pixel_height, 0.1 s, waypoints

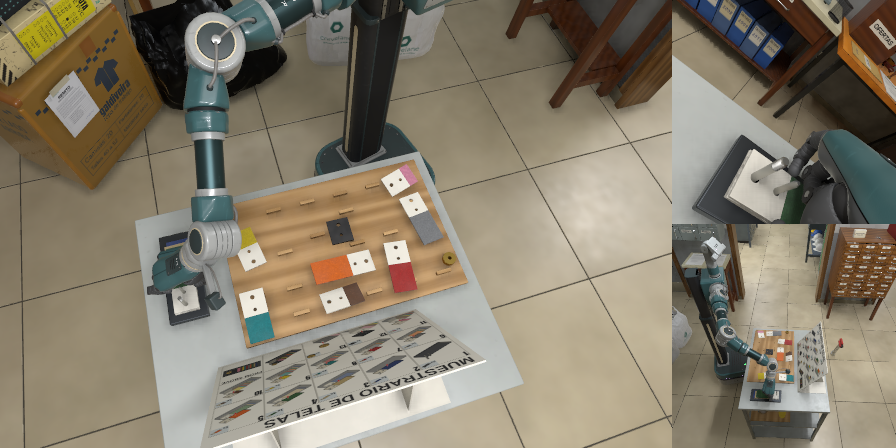R -287 922 285, -1 100 7, -97 1 -24, 28, tips 15 19 107, 16 77 108, 6 45 63, -10 43 56, -22 41 51. Base. Camera 946, 3 90 43, 100 -3 0

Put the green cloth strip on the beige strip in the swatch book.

R184287025499499500485t500503499i500497499m500499500r500500499l500500500 B500500500
